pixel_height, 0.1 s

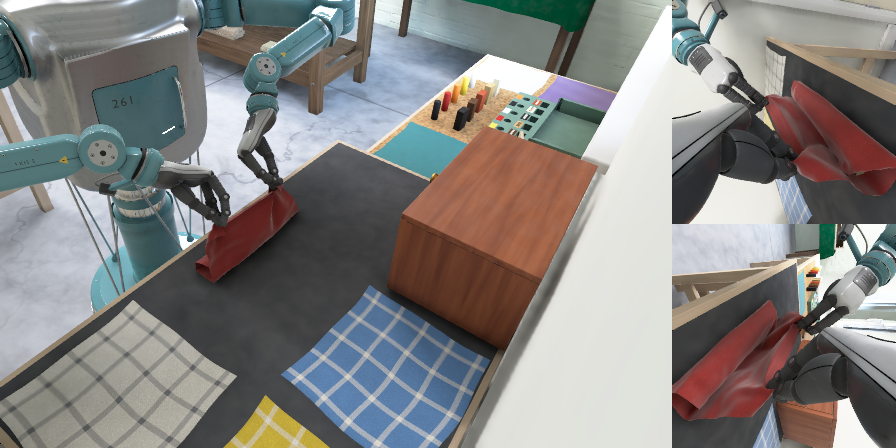R -181 577 639, 55 73 -40, 58 0 81, 0, tips 12 48 124, 22 50 126, 4 48 126. L -89 579 769, 56 73 -40, 58 0 81, 0, tips 13 -47 124, 23 -53 126, 4 -46 124. Base. Camera 687, 4 67 74, 100 -6 0

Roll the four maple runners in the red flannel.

R208219099495499493500t507526487i496478489m502489494 L266179099496500493501t503481492i496519492m500504497 B500500500
